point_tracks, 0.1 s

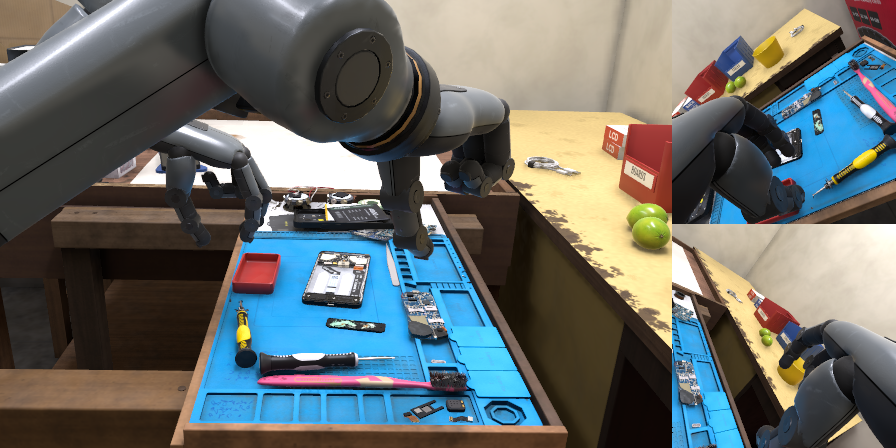R 87 -11 482, 26 73 63, 60 -63 49, 41, tips 17 7 121, 27 85 119, 6 44 75, -13 40 67. L -121 6 675, 12 93 36, -98 16 -10, 30, tips 16 -23 123, 26 -70 125, 6 -70 125, -13 -40 66. Camera 353, 3 -93 -36
0: (420.6, 69.9, 0.406)
1: (427.3, 233.8, 0.467)
2: (467.7, 184.2, 0.497)
3: (0.017, 0.007, 0.121)
4: (0.027, 0.085, 0.119)
5: (0.006, 0.044, 0.075)
6: (-0.013, 0.040, 0.067)
10: (201.5, 118.7, 0.632)
11: (199.5, 232.3, 0.672)
12: (246.3, 224.6, 0.678)
13: (0.016, -0.023, 0.123)
14: (0.026, -0.070, 0.125)
15: (0.006, -0.070, 0.125)
16: (-0.013, -0.040, 0.066)

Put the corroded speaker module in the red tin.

0: (408.2, 88.2, 0.433)
1: (417.3, 241.8, 0.490)
2: (450.0, 200.9, 0.520)
3: (0.017, 0.014, 0.108)
4: (0.027, 0.081, 0.112)
6: (-0.013, 0.040, 0.066)
10: (182.5, 91.9, 0.662)
11: (189.1, 201.7, 0.706)
12: (233.7, 191.7, 0.710)
13: (0.017, -0.023, 0.123)
